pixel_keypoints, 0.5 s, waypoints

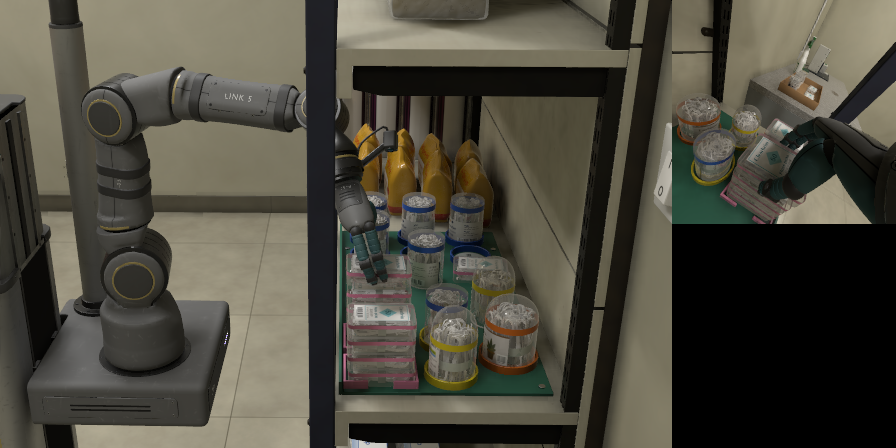R 55 53 1155, 34 86 38, -1 41 -91, 49, tips 13 8 105, 17 70 105, 4 71 105. Base. Camera 631, 0 -92 -40

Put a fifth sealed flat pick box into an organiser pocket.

R512438500541544495543572506t501515499i500491499m500495499 B500500500
